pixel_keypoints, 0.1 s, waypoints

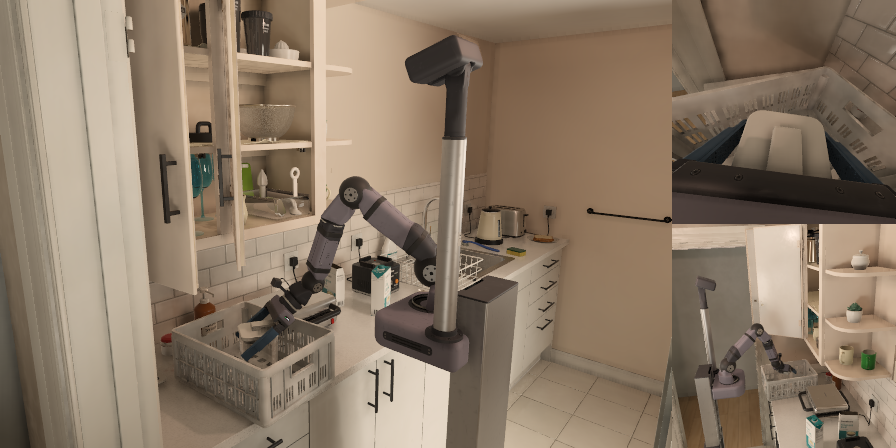R -272 355 1394, -74 66 -9, -31 -22 92, 128. Camera 782, 0 -98 -21

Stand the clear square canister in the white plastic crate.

R438635500412695500405660500
